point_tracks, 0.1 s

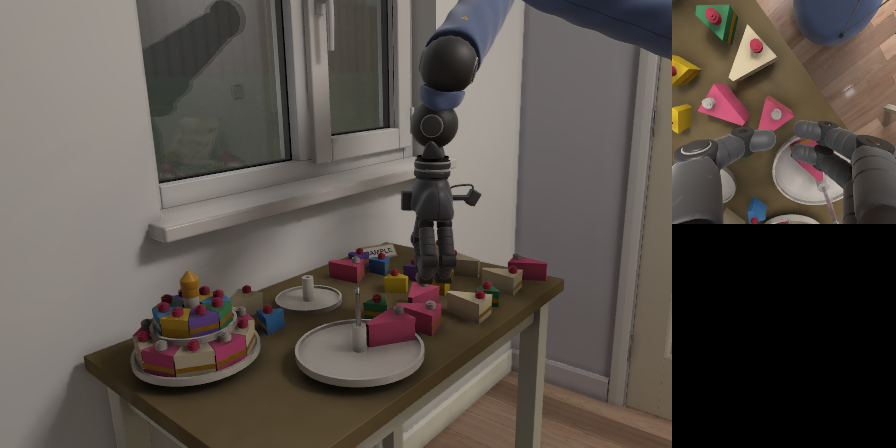R 159 93 954, 0 97 24, 7 24 -97, 19, tips 0 -21 159, 15 20 160, -15 20 160. Base. Camera 441, -4 -97 -25
0: (429.4, 209.4, 0.925)
1: (423.8, 272.9, 0.973)
2: (428.9, 280.3, 0.936)
3: (0.000, -0.021, 0.159)
4: (0.015, 0.020, 0.160)
5: (-0.015, 0.020, 0.160)
base: (0.000, 0.000, 0.000)

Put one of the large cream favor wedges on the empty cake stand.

0: (447.0, 204.9, 0.958)
1: (443.3, 266.4, 1.006)
2: (445.2, 273.5, 0.968)
